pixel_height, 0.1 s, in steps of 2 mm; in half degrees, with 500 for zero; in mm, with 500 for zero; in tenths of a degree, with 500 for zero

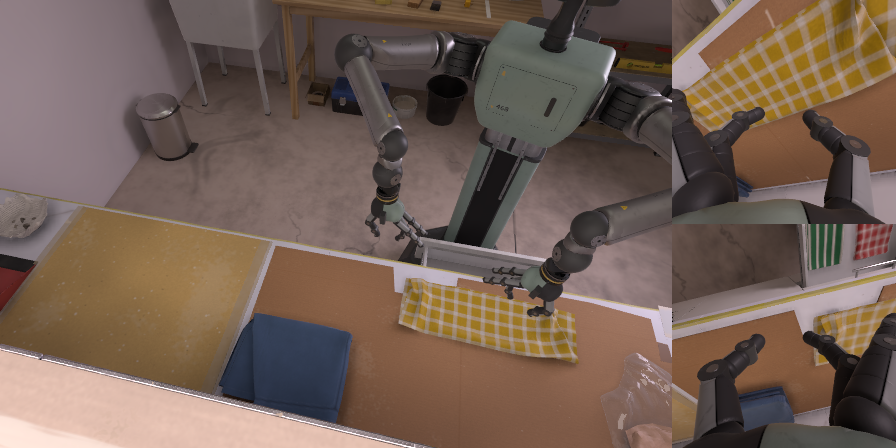R 157 995 724, 9 99 -11, 94 -13 -32, 44, tips 0 -32 145, 23 103 129, 0 30 147, -23 102 129. L 490 992 501, -11 99 1, 70 8 -71, 44, tips 0 31 145, 23 -102 129, 0 -30 146, -23 -102 129. Base. Camera 1979, 0 79 61, 100 -1 0

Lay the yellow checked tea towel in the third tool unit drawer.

R387233492500500500501t500500500i500500500m500501500r500500500 L521302493500500500501t500501501i500500500m500500500r500500499 B508514447
